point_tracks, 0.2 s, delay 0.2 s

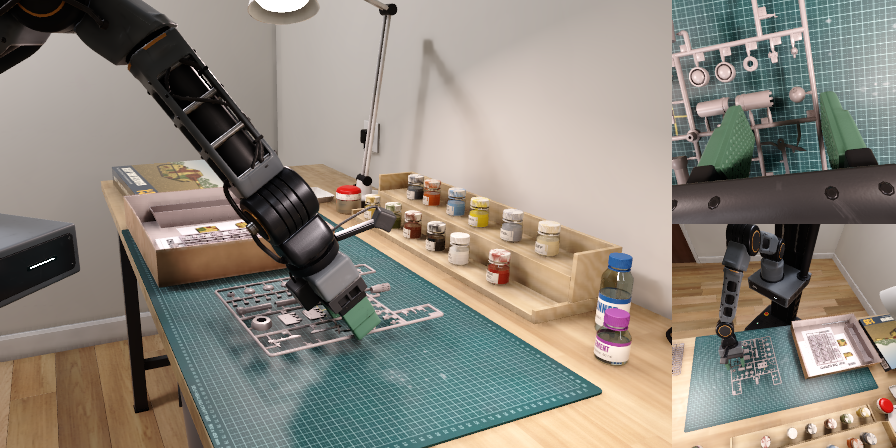R 21 118 809, 46 74 49, 47 26 -84, 56. Camera 400, 1 -96 -29
0: (306.9, 247.0, 0.751)
1: (337.4, 301.8, 0.842)
2: (365.6, 324.2, 0.777)

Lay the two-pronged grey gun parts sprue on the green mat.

0: (331.9, 263.3, 0.685)
1: (364.0, 322.0, 0.773)
2: (394.1, 347.2, 0.711)
